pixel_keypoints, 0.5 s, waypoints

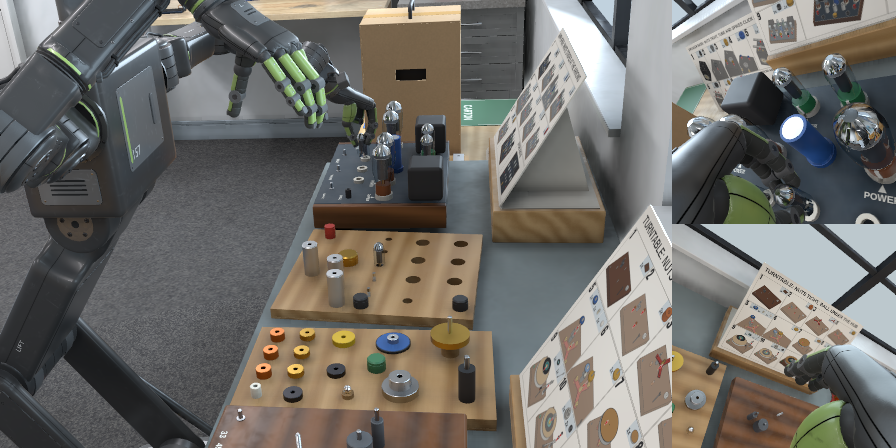R -74 -139 973, 7 90 42, 92 11 -38, 96, tips 15 -12 123, 21 106 124, 4 106 125, -13 107 122, -28 104 102. L 56 -190 1790, 7 91 42, -85 27 -44, 12, tips 15 -33 124, 23 -60 125, 6 -59 125, -10 -43 56, -22 -42 51. Base. Camera 735, -7 -90 -42

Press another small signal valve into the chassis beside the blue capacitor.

R429182500 L519306515520384516526381513t502477491i498512496m500511495r500500500l501501500 B500500500
